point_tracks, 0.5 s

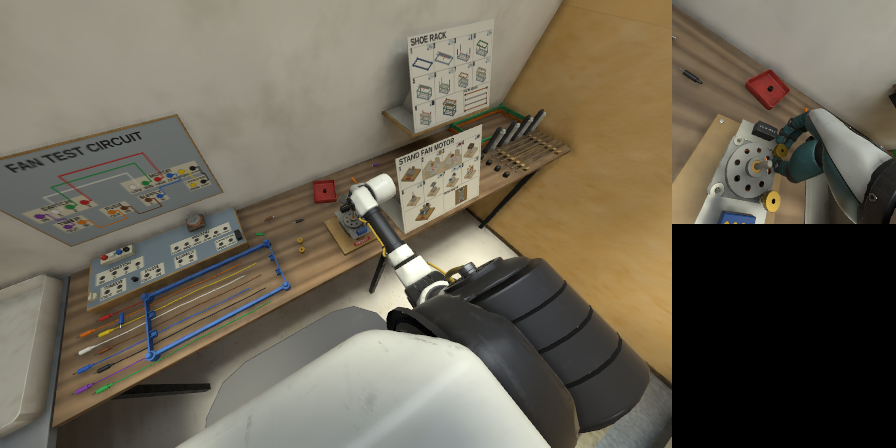R 78 -63 850, 1 58 82, -33 -77 55, 20, tips 15 30 124, 24 65 125, 7 64 125, -10 41 66, -22 39 59. Base. Head -29 55. Camera 1553, 0 -57 -82
0: (358.0, 183.7, 0.752)
1: (357.5, 210.3, 0.840)
2: (353.6, 202.6, 0.861)
3: (0.015, 0.030, 0.124)
4: (0.024, 0.065, 0.125)
5: (0.007, 0.064, 0.125)
6: (-0.010, 0.041, 0.066)
7: (-0.022, 0.039, 0.059)
base: (0.000, 0.000, 0.000)
head: (-0.507, 0.958)

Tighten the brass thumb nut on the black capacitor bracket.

0: (357.9, 183.8, 0.754)
1: (354.4, 208.5, 0.846)
2: (356.4, 204.8, 0.857)
3: (0.019, 0.067, 0.108)
4: (0.022, 0.047, 0.119)
5: (0.005, 0.047, 0.117)
6: (-0.010, 0.041, 0.063)
7: (-0.021, 0.039, 0.056)
